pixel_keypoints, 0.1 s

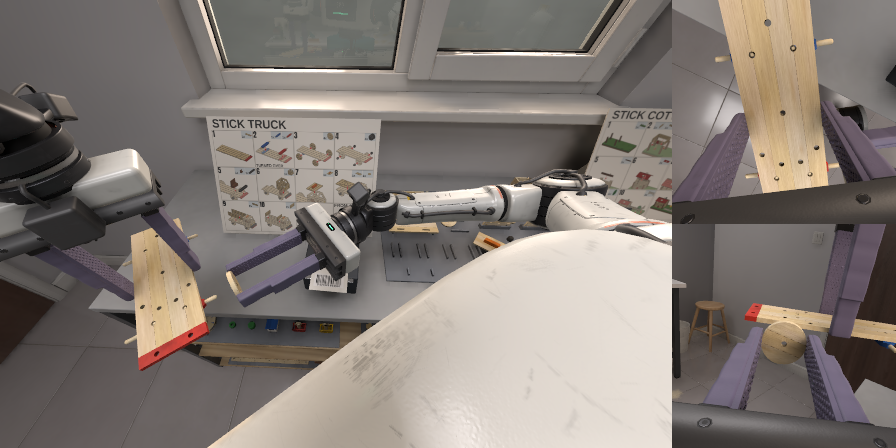R -135 84 323, -84 42 -35, -55 -63 55, 43. L -247 71 316, 0 66 75, 84 -41 36, 72. Base. Head -33 49. Camera 500, 0 -66 -75

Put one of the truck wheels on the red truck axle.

R470536484401616489391573475 L256486499355553494291595505 B500500500
